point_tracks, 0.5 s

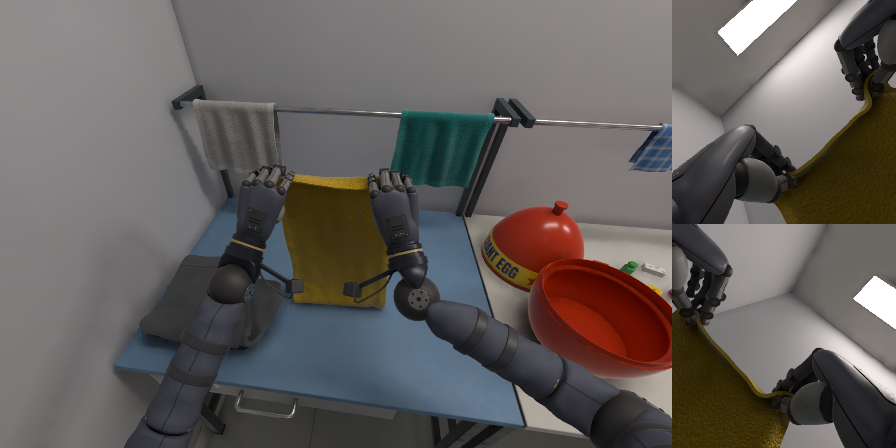R 78 -81 548, -5 -67 74, -28 -70 -65, 0, tips 17 42 125, 22 54 127, 2 50 126, -13 47 122, -28 49 109. L -95 -89 559, 19 -66 73, -27 68 68, 0, tips 16 -38 126, 22 -52 126, 4 -50 125, -12 -47 122, -28 -49 110. Base. Head 0 42. Camera 1498, 0 -74 -67
0: (387.6, 222.6, 0.459)
1: (376.9, 184.5, 0.554)
2: (375.0, 176.0, 0.541)
3: (0.017, 0.042, 0.125)
4: (0.022, 0.054, 0.127)
5: (0.002, 0.050, 0.126)
6: (-0.013, 0.047, 0.122)
7: (-0.028, 0.049, 0.109)
10: (262.2, 216.8, 0.471)
11: (284.8, 181.0, 0.565)
12: (286.4, 172.8, 0.552)
13: (0.016, -0.038, 0.126)
14: (0.022, -0.052, 0.126)
15: (0.004, -0.050, 0.125)
16: (-0.012, -0.047, 0.122)
17: (-0.028, -0.049, 0.110)
base: (0.000, 0.000, 0.000)
head: (0.000, 0.734)

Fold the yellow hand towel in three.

0: (387.6, 222.6, 0.459)
1: (376.9, 184.4, 0.554)
2: (375.0, 176.0, 0.541)
3: (0.020, 0.078, 0.106)
4: (0.019, 0.030, 0.115)
5: (0.005, 0.040, 0.120)
10: (262.2, 216.7, 0.471)
11: (284.8, 181.0, 0.565)
12: (286.4, 172.8, 0.552)
13: (0.020, -0.077, 0.105)
14: (0.019, -0.030, 0.116)
15: (0.005, -0.041, 0.120)
16: (-0.012, -0.048, 0.122)
base: (0.000, 0.000, 0.001)
